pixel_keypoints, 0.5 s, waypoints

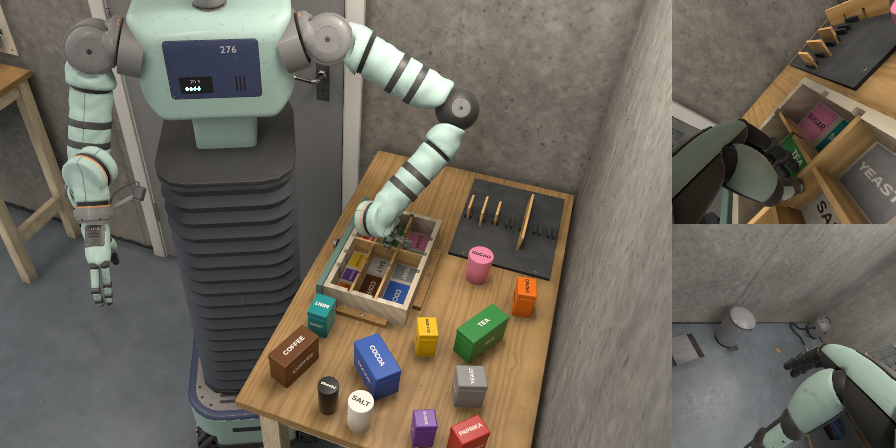R -414 103 1172, -1 73 68, 8 68 -73, 81, tips 13 -10 103, 18 89 104, 3 90 105. L 131 46 1553, 1 69 73, -34 69 -64, 8, tips 13 -28 105, 18 -47 106, 4 -48 105. Base. Camera 1136, 1 -74 -68

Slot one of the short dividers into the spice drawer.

R260511500280552500271613500 L582432503577495500578480504t500502500i500494500m500496500 B500500500
